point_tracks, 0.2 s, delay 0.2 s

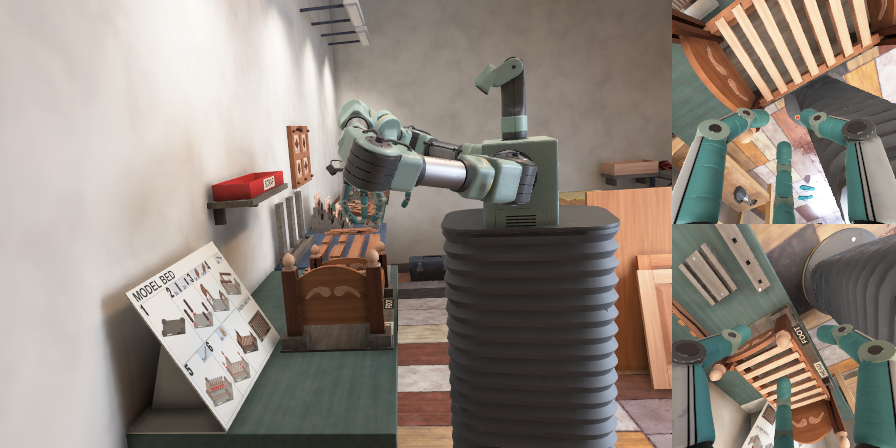R 161 -62 1584, 6 98 16, 39 13 -91, 78, tips 0 -47 146, 40 23 146, -41 23 146. L 70 -20 1276, 8 97 23, 10 -24 97, 38, tips 0 28 147, 23 -13 147, -23 -13 146. Base. Camera 506, -8 -98 -17
0: (385.6, 163.8, 1.564)
1: (379.9, 201.5, 1.628)
2: (395.2, 204.4, 1.539)
3: (0.000, -0.047, 0.146)
4: (0.040, 0.023, 0.146)
5: (-0.041, 0.023, 0.146)
10: (359.7, 166.9, 1.248)
11: (363.7, 212.5, 1.304)
12: (362.5, 217.7, 1.248)
13: (0.000, 0.028, 0.147)
14: (0.023, -0.013, 0.147)
15: (-0.023, -0.013, 0.146)
base: (0.000, 0.000, 0.000)

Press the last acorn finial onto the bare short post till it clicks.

0: (388.3, 159.0, 1.574)
1: (382.5, 196.6, 1.639)
2: (398.2, 199.3, 1.548)
3: (0.000, -0.048, 0.146)
4: (0.041, 0.024, 0.146)
5: (-0.042, 0.024, 0.146)
10: (359.4, 167.0, 1.248)
11: (363.5, 212.6, 1.304)
12: (362.3, 217.9, 1.248)
